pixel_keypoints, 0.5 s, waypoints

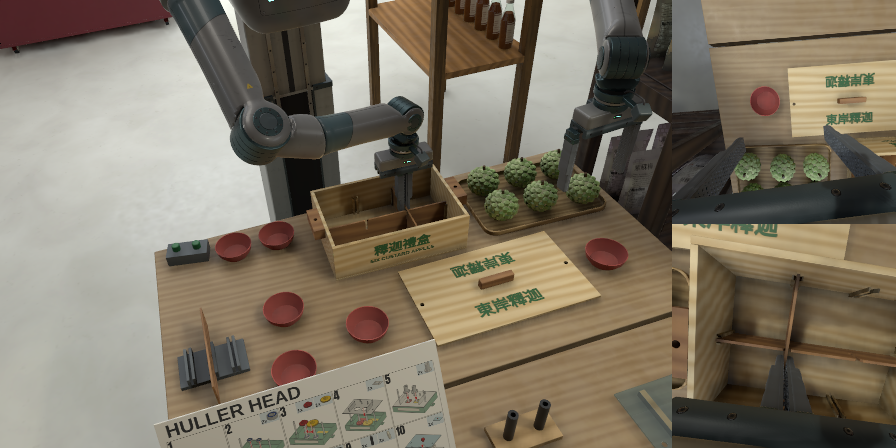R 168 -43 1420, 8 75 66, -96 23 -15, 3. L 530 -102 1182, 8 75 66, -93 29 -22, 128. Base. Camera 1692, -8 -75 -66

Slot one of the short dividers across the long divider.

R566415500573471501559476499 L766351500 B500500500
